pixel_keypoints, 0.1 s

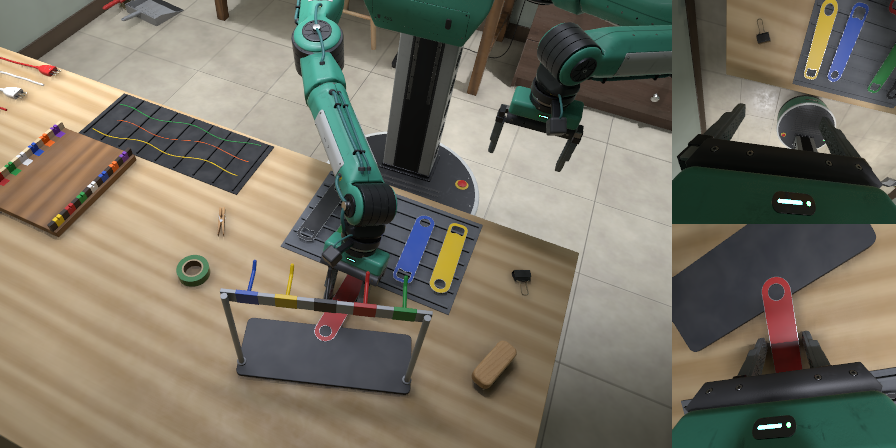R 15 142 999, -20 84 51, -89 -37 26, 53. L 344 -126 963, -3 62 79, -93 -31 21, 110. Camera 887, 3 -62 -79

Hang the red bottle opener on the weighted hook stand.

R521533501517619504496604497 L710316500652380500724410500
